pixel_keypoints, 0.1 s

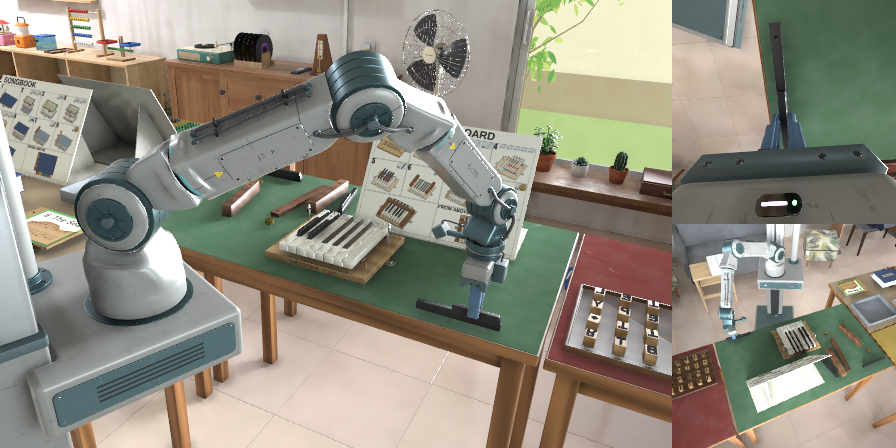R 266 163 1087, -3 90 43, 46 -37 81, 10. Base. Camera 1431, 2 -90 -43

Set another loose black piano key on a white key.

R638507498628594502632588494 B500500500
